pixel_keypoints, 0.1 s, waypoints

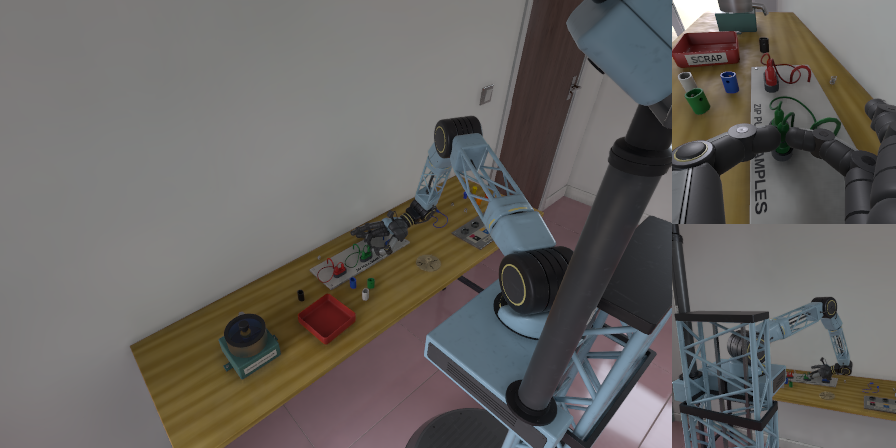R 134 98 1560, -80 59 -12, -47 -49 74, 4, tips 0 -15 158, 30 94 176, 0 12 161, -30 126 156. Base. Camera 1051, -5 -81 -59

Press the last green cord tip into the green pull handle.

R556508500533537503531534497t500512492i500500501m500479486r500500500 B500500500
